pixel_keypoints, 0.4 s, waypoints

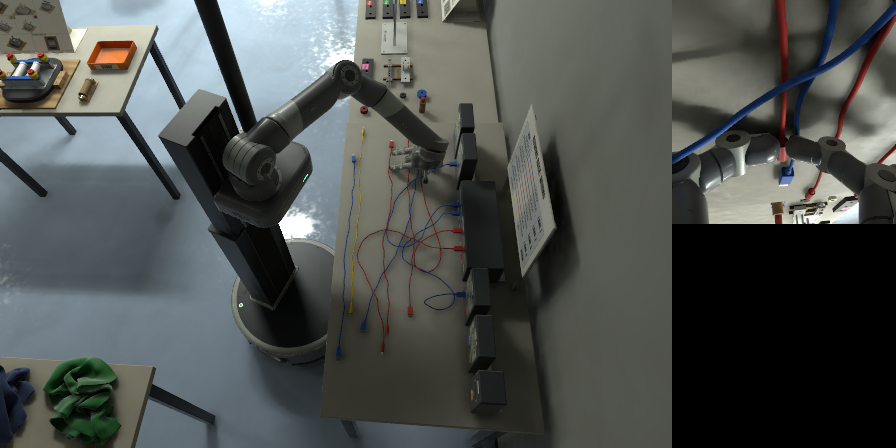R 341 -241 1860, 2 7 100, -99 -12 3, 4, tips 0 -16 159, 30 113 167, 0 11 161, -30 110 168. Base. Camera 1507, -8 -51 -86

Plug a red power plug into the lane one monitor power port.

R588398496585408496582407496t500515491i500490506m500476484r500487507 B500500500
